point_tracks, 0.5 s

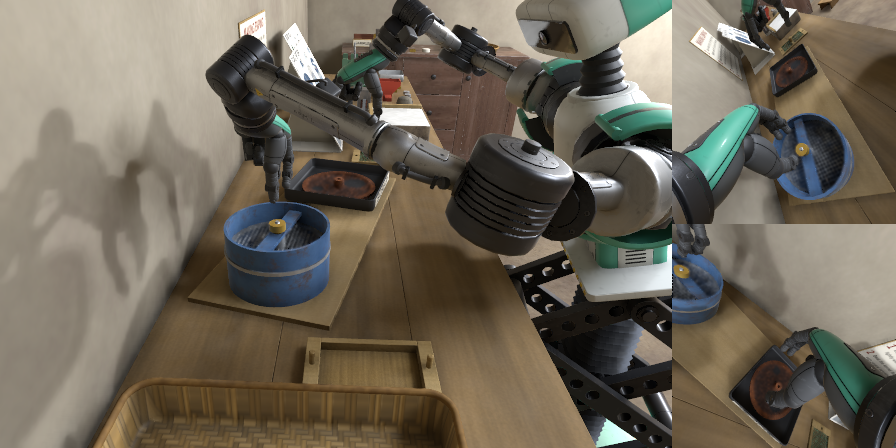R 37 -216 978, -1 88 48, -100 -2 1, 70, tips 15 4 124, 23 89 125, 7 89 125, -10 40 66, -21 39 59. L -92 -58 743, -3 88 48, -10 47 -87, 36, tips 16 -22 124, 25 -74 126, 5 -72 125, -10 -42 57, -22 -40 52. Base. Camera 486, 2 -88 -48
0: (355.2, 55.5, 0.921)
1: (375.2, 117.4, 0.977)
2: (331.1, 116.5, 0.979)
3: (0.015, 0.004, 0.124)
4: (0.023, 0.089, 0.125)
5: (0.007, 0.089, 0.125)
6: (-0.010, 0.040, 0.066)
7: (-0.021, 0.039, 0.059)
10: (272.9, 108.9, 0.686)
11: (271.7, 193.2, 0.719)
12: (279.2, 178.6, 0.768)
13: (0.016, -0.022, 0.124)
14: (0.025, -0.074, 0.126)
15: (0.005, -0.072, 0.125)
16: (-0.010, -0.042, 0.057)
17: (-0.022, -0.040, 0.052)
base: (0.000, 0.000, 0.000)

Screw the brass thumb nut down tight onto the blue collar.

0: (355.5, 55.2, 0.920)
1: (375.5, 117.3, 0.977)
2: (331.3, 116.3, 0.978)
10: (298.5, 80.4, 0.607)
11: (319.3, 181.0, 0.628)
12: (281.0, 158.4, 0.699)
13: (0.015, 0.000, 0.125)
14: (0.024, -0.094, 0.126)
15: (0.006, -0.094, 0.126)
16: (-0.010, -0.040, 0.065)
17: (-0.021, -0.039, 0.059)
